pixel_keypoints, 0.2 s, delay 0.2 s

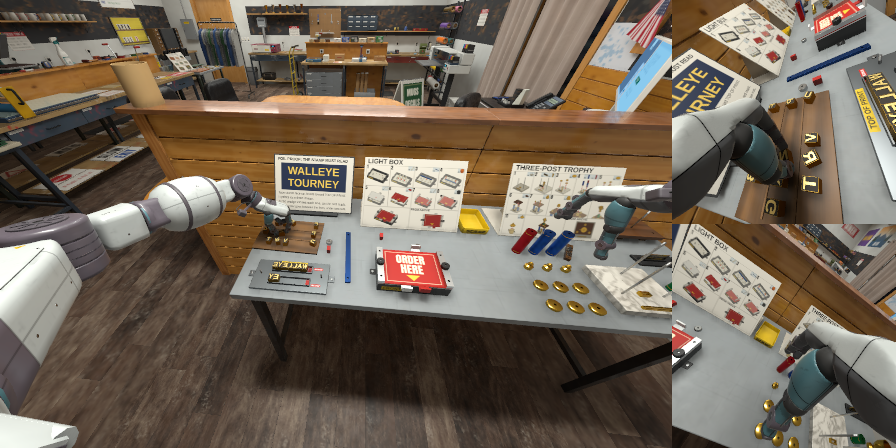R 625 19 571, 0 74 67, 12 -66 74, 119, tips 21 -14 152, 30 130 154, 6 130 155. L -230 27 944, 0 75 66, -93 24 -27, 10, tips 21 -36 154, 23 -79 155, 9 -54 93. Base. Head 7 42. Camera 688, 0 -74 -67

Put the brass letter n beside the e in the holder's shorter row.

R782451500t500500500i500500500m500500500 L440473496442507498446506495t501483496i502513496m500500494 B500500500
